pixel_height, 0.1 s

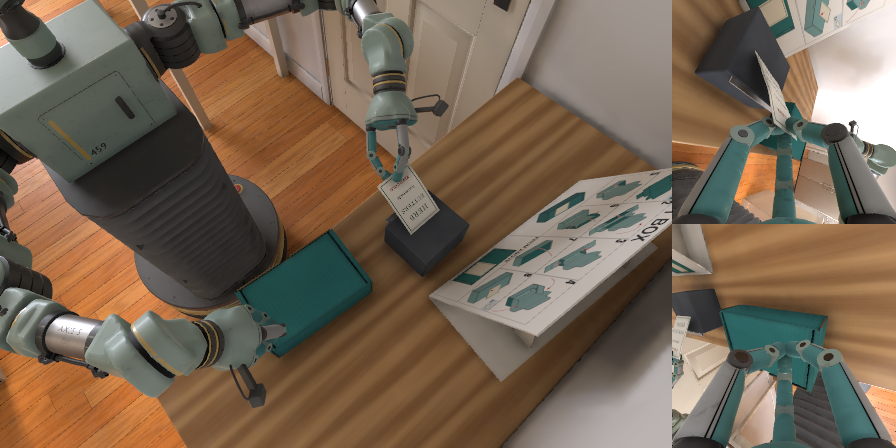R -151 681 132, 38 88 27, -91 40 -2, 0, tips 0 -6 146, 7 5 146, -7 5 147. L 60 667 411, 3 48 -87, 39 -81 -44, 0, tips 0 10 146, 4 -1 145, -6 -3 147. Base. Camera 804, -7 90 43, 100 7 0

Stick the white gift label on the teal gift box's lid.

R273329122500500500500t500502498i496498498m504498498 L373182169501503501500t500491495i488505493m514508490 B500500500
